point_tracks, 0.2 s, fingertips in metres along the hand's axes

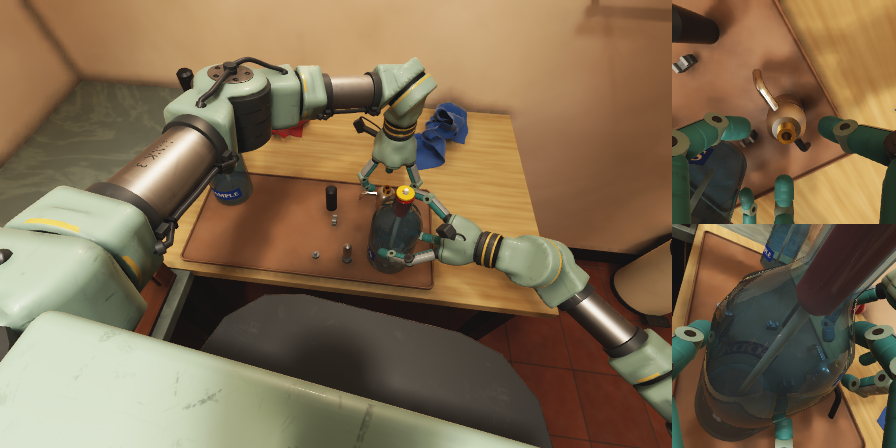R 132 6 643, -77 -23 59, 56 -70 45, 121, tips 0 -71 146, 59 34 147, -58 34 147. L 117 -93 726, 0 54 84, 17 -83 53, 63, tips 0 40 142, 34 -20 142, -34 -20 141. Base. Head 14 57. Camera 1471, 0 -54 -84
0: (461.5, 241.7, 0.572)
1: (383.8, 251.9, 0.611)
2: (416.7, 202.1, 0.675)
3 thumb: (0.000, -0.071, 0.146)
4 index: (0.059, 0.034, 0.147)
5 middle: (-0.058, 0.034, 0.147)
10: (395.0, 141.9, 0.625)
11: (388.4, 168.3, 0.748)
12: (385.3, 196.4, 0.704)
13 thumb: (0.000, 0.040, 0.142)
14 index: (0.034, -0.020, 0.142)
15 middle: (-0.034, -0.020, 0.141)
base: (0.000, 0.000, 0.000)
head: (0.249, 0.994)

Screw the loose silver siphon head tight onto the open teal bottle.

0: (461.4, 241.6, 0.573)
1: (386.2, 248.1, 0.616)
2: (414.9, 204.8, 0.672)
3 thumb: (0.000, -0.068, 0.146)
4 index: (0.055, 0.032, 0.147)
5 middle: (-0.055, 0.032, 0.147)
10: (394.3, 149.0, 0.641)
11: (387.4, 175.0, 0.762)
12: (385.4, 200.3, 0.722)
13 thumb: (0.000, 0.036, 0.136)
14 index: (0.030, -0.017, 0.136)
15 middle: (-0.030, -0.018, 0.136)
